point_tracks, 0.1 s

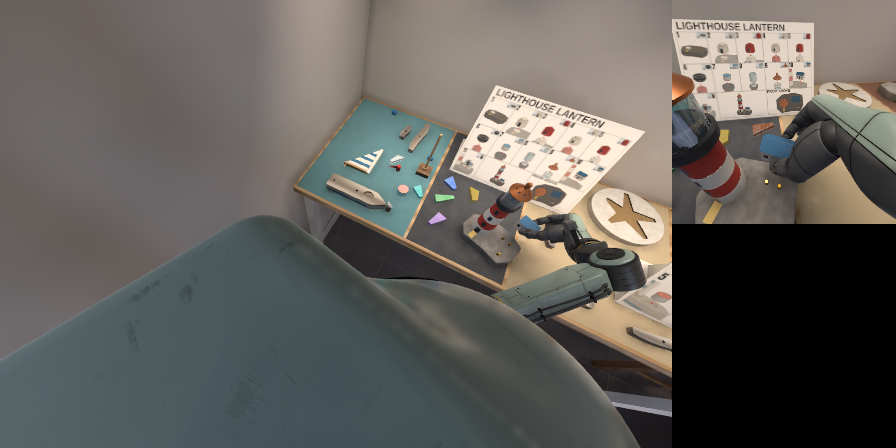R 583 11 759, -31 -1 95, 82 -51 27, 17, tips 21 30 149, 21 80 150, 8 54 76, -13 52 68. Base. Head 53 63. Camera 788, 0 -46 -89
0: (579.3, 227.5, 0.645)
1: (526.2, 229.7, 0.754)
2: (533.9, 223.4, 0.764)
3: (0.021, 0.030, 0.149)
4: (0.021, 0.080, 0.150)
5: (0.008, 0.054, 0.076)
6: (-0.013, 0.052, 0.068)
base: (0.000, 0.000, 0.000)
head: (0.925, 1.095)

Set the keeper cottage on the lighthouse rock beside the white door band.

0: (572.6, 233.1, 0.644)
1: (521.9, 233.3, 0.755)
2: (526.4, 229.4, 0.761)
3: (0.023, 0.049, 0.144)
4: (0.023, 0.060, 0.145)
5: (0.008, 0.053, 0.077)
6: (-0.013, 0.051, 0.068)
